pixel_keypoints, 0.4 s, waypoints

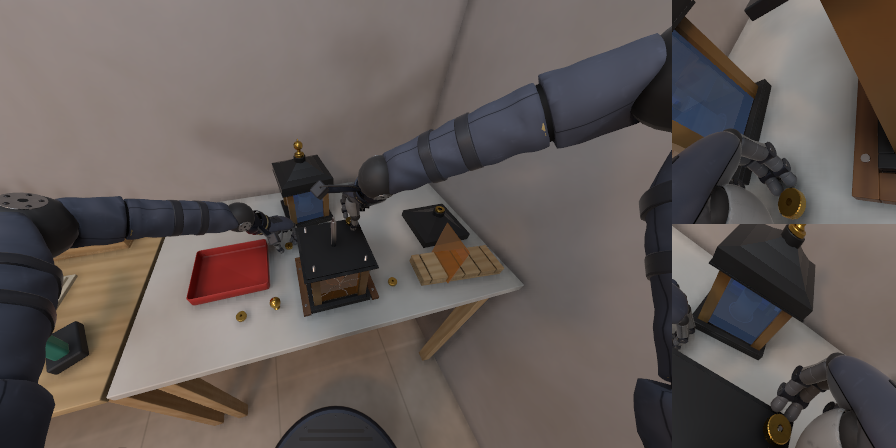R 39 -11 594, 0 71 71, -18 -69 70, 31, tips 15 23 124, 24 70 125, 6 70 125, -10 40 66, -22 39 60. L -159 68 747, 1 70 71, -63 56 -54, 34, tips 15 -22 125, 24 -71 126, 6 -71 126, -10 -40 66, -21 -39 60. Base. Head 0 45. Camera 590, 0 -71 -70

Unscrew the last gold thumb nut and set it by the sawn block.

R516435502509499512519486493t500500500m500500500r500500500l500500500 L444490502444539498458521505t501500500i500500500m500499500r500500500l500500500 B500500500 E500500
